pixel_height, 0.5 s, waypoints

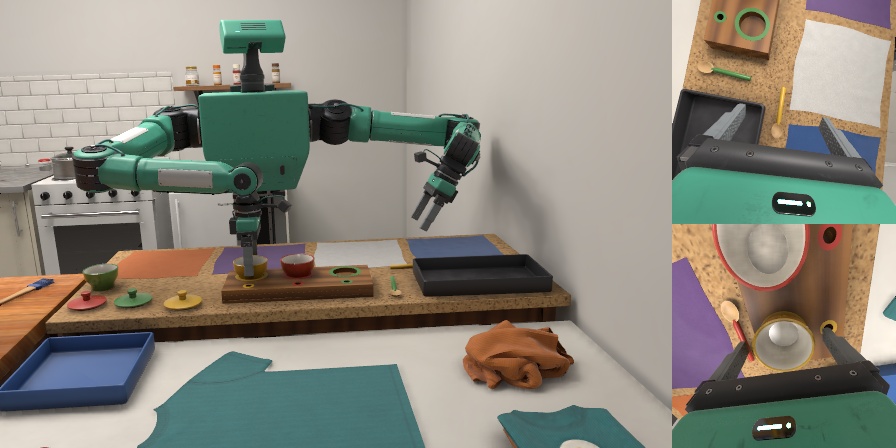R -220 438 1356, -1 100 -1, 5 -1 -100, 110. L 209 373 1475, -50 86 -3, -5 1 100, 110. Base. Camera 503, -1 25 97, 100 3 0

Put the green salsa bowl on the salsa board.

R249252090500500500500 L419219130 B500500500
